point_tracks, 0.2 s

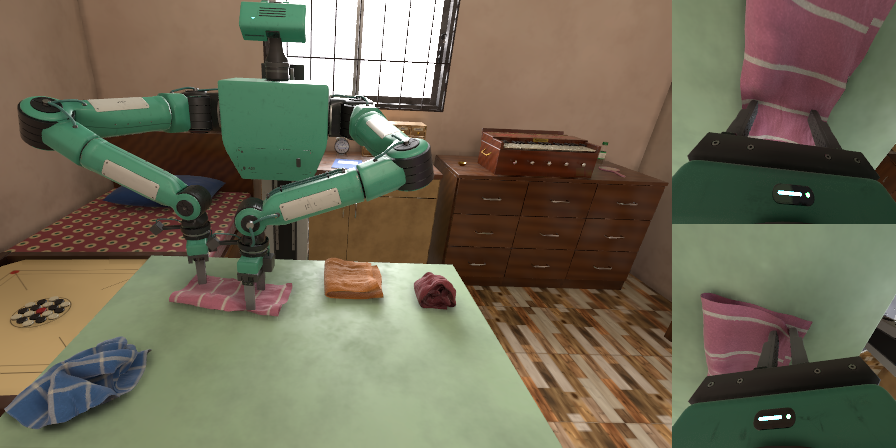R -351 138 956, -4 91 40, -32 -39 86, 17. L -196 174 894, -5 91 40, 9 -40 91, 75. Base. Camera 1320, 4 -91 -40
0: (195.9, 234.5, 0.908)
1: (201.2, 279.5, 0.940)
2: (201.2, 272.2, 0.972)
10: (253.0, 250.8, 0.846)
11: (260.4, 283.5, 0.937)
12: (249.3, 305.7, 0.851)
base: (0.000, 0.000, 0.000)

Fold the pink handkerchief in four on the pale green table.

0: (195.5, 235.2, 0.904)
1: (200.9, 279.7, 0.939)
2: (200.9, 273.5, 0.966)
10: (253.5, 251.9, 0.848)
11: (260.7, 284.8, 0.939)
12: (249.7, 306.9, 0.852)
